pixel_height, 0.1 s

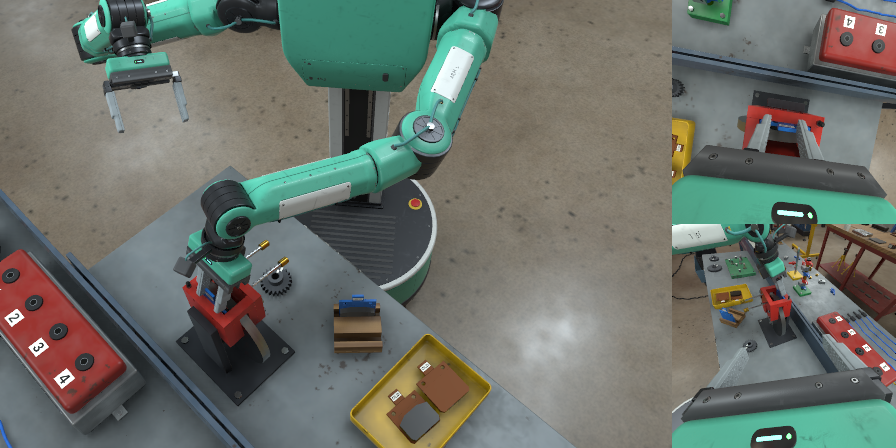R -349 853 820, 27 53 -80, -87 -22 -44, 110. L -225 977 512, -26 93 -24, -72 -2 70, 38. Base. Camera 1228, 0 83 56, 100 0 0

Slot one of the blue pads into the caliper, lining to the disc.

R152119375500500500500 L210295255500500500500 B500500500
